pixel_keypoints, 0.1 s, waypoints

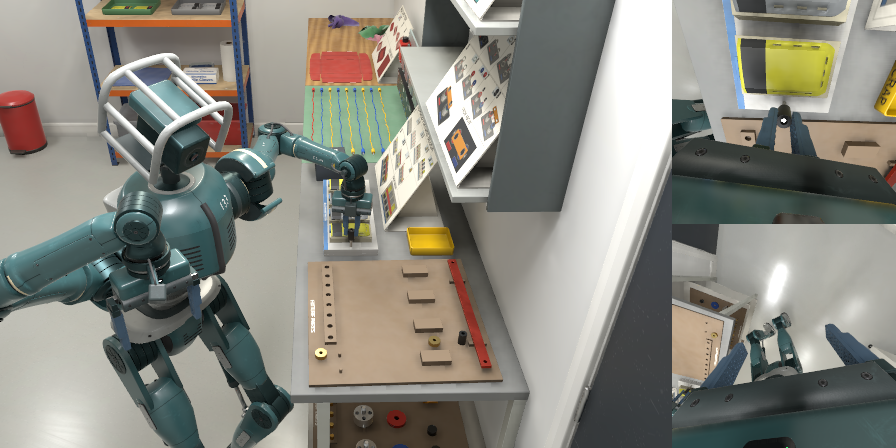R -283 164 986, -1 83 56, -80 33 -50, 110. L 45 20 1771, -2 83 56, 99 10 -12, 19. Base. Camera 1094, 1 -83 -56

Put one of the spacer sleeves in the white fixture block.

R314562500362625500287675500 L516461503518514504511513503 B501500500
